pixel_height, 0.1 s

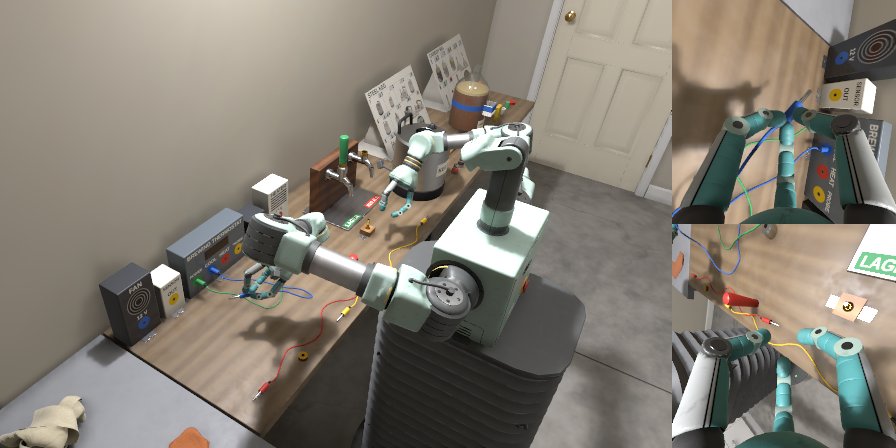R 208 963 1392, -45 76 -46, 53 65 54, 36, tips 0 -26 147, 23 13 147, -23 13 147. L -175 986 1018, -64 74 -22, -70 -68 -23, 9, tips 0 20 146, 8 -1 144, -9 -1 143. Base. Camera 1105, 3 59 80, 100 -5 0

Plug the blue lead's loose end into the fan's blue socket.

R386208142500500500499t500500500i500500501m500500501 L225299120500527501491t500500500i489501494m512501494 B500500500
